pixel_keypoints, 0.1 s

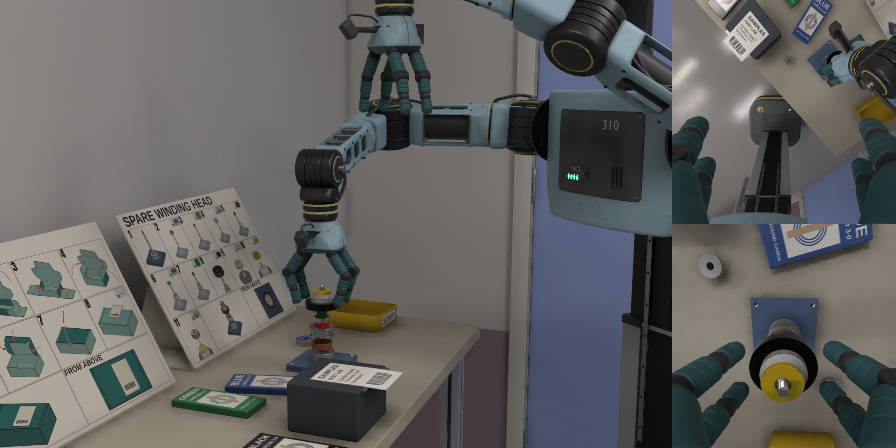R -25 124 1480, 1 99 17, -93 -5 37, 60, tips 19 -38 131, 19 38 131, -19 38 131, -19 -38 131. L 90 -184 1320, 1 99 17, -43 -15 89, 112, tips 19 66 131, 19 -66 131, -19 -66 131, -19 66 131. Base. Camera 498, -1 -99 -17

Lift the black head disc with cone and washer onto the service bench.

R485509501508613501463607502t500500500i500500500m500500500r500500500 L557203500537320500578323500 B500500500
